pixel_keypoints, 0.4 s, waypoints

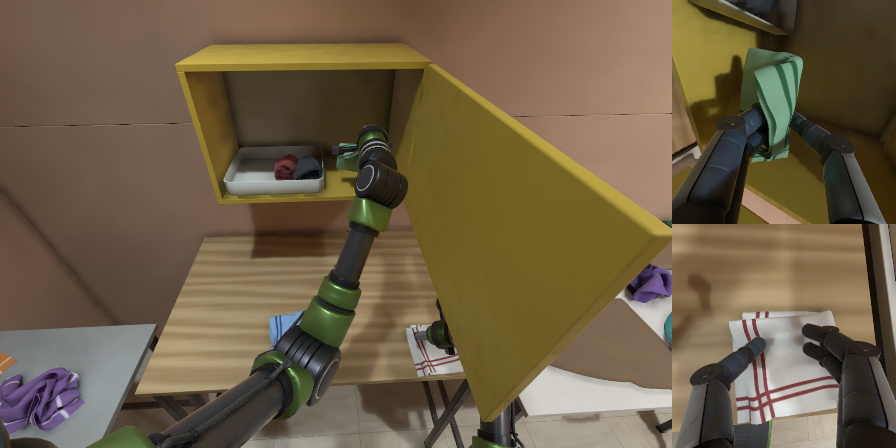R 276 307 815, 7 33 94, 99 -14 -3, 40, tips 0 -29 146, 12 28 147, -12 28 147. L 71 -193 729, -5 -24 97, -2 -97 -24, 0, tips 0 10 147, 12 -7 148, -12 -7 148. Base. Head 7 39. Camera 1575, 0 -78 -63

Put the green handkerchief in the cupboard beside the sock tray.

R608662500585663500607658500t500500500i500500500m500500500 L527356672521359649521369647t500484493i500512494m500512494 B500500500
